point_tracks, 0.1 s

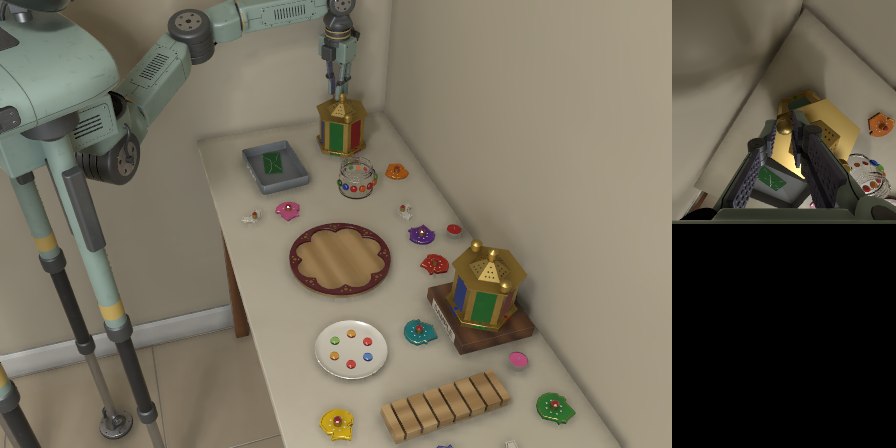R 2 -355 1714, -2 75 66, 80 40 -44, 19. Base. Camera 1775, 2 -75 -66
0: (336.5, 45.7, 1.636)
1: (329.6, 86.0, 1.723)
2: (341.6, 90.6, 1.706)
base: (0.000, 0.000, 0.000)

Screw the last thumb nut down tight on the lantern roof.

0: (336.5, 45.7, 1.636)
1: (331.1, 86.5, 1.721)
2: (340.2, 90.1, 1.707)
